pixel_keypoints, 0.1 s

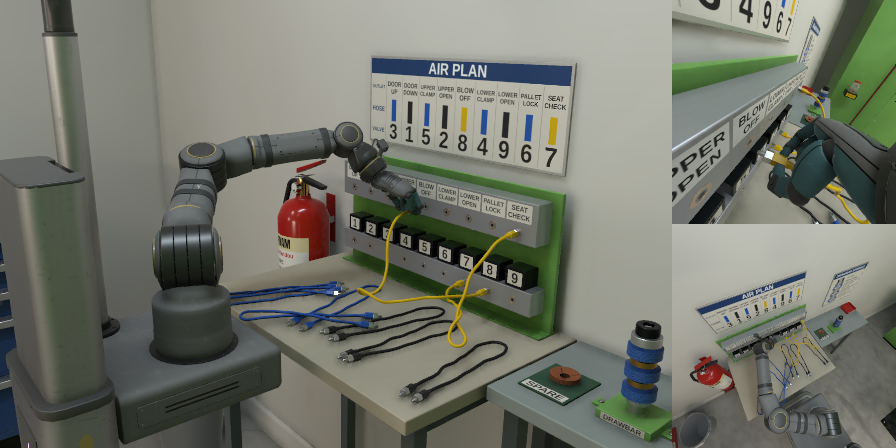R 165 -21 1416, 38 76 53, 61 22 -76, 3, tips 14 26 91, 16 45 92, 6 38 52. Base. Camera 1426, 0 -96 -28

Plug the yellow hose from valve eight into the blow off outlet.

R556417504574482500578485503t504515493i503487492m500500500 B500500500
